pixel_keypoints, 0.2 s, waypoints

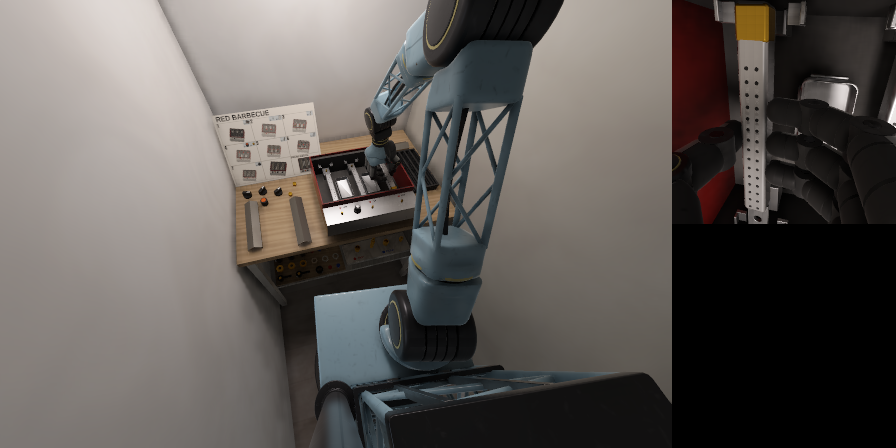R 192 -211 962, 18 49 85, -95 30 3, 17, tips 0 -46 177, 30 -5 165, 0 -5 164, -30 -5 163. Base. Camera 795, 0 -54 -84

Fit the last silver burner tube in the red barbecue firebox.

R541395501545425500540427500t500525495i500489492m500489492r500489492 B500500500
